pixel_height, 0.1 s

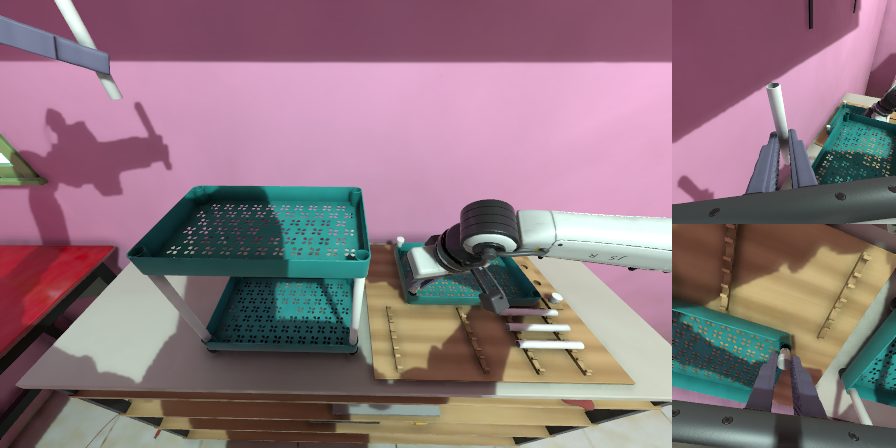R 185 436 312, -6 94 34, -99 0 -16, 20. L -317 22 367, 71 42 57, 63 0 -78, 13. Base. Head 0 40. Camera 518, 0 64 77, 100 0 0

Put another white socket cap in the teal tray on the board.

R415283080500500500480 L096059496500500500487 B500500500
